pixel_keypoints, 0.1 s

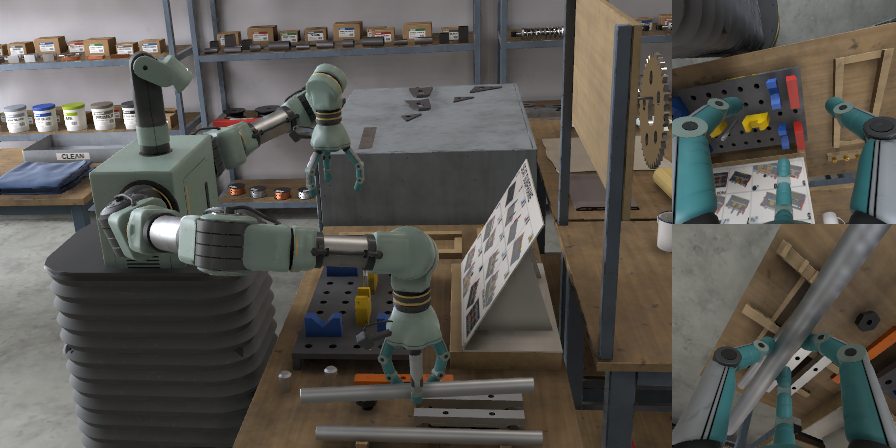R 131 267 1361, 7 93 35, 2 -35 94, 36, tips 0 -20 149, 25 15 147, -25 15 146. L -6 -94 1960, 6 93 35, -20 -33 92, 103, tips 0 60 147, 52 -30 146, -51 -30 147. Base. Camera 867, -7 -93 -35

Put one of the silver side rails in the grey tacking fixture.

R562596539568700544563682533t500521490i496487496m505486496 L493366500491427502502452498t500500500i500500500m500499500 B500500500
